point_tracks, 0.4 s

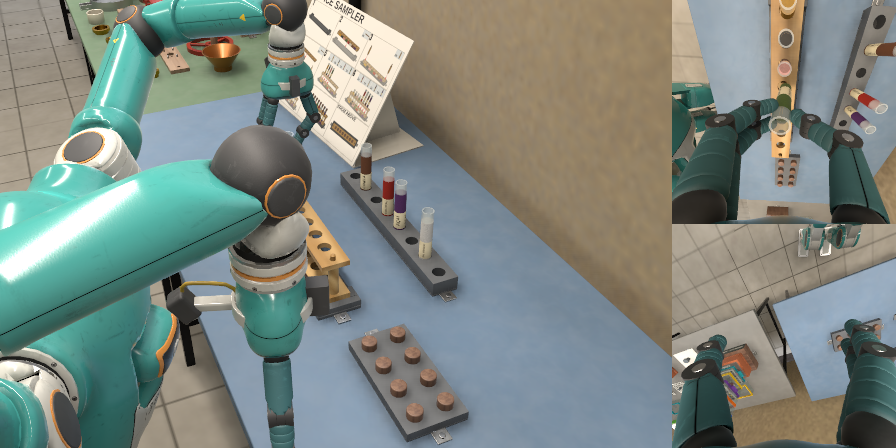R -50 156 662, 1 81 59, -11 -58 81, 126, tips 0 -75 146, 12 74 147, -12 74 147. L -81 -146 1291, 0 82 57, 92 -22 33, 12, tips 0 15 145, 12 -14 146, -12 -15 146. Base. Camera 856, -1 -81 -58
0: (270.8, 295.7, 0.591)
1: (283.7, 464.9, 0.603)
2: (275.9, 338.7, 0.721)
3: (0.000, -0.075, 0.146)
4: (0.012, 0.074, 0.147)
5: (-0.012, 0.074, 0.147)
10: (286.2, 75.5, 1.223)
11: (297.1, 137.9, 1.296)
12: (280.0, 141.3, 1.286)
13: (0.000, 0.015, 0.145)
14: (0.012, -0.014, 0.146)
15: (-0.012, -0.015, 0.146)
base: (0.000, 0.000, 0.000)

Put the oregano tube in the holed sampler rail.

0: (271.0, 295.6, 0.592)
1: (283.9, 464.8, 0.603)
2: (276.1, 338.7, 0.721)
10: (289.5, 98.4, 1.250)
11: (295.1, 159.9, 1.319)
12: (284.5, 161.7, 1.312)
13: (0.000, 0.004, 0.140)
14: (0.012, -0.006, 0.143)
15: (-0.012, -0.005, 0.143)
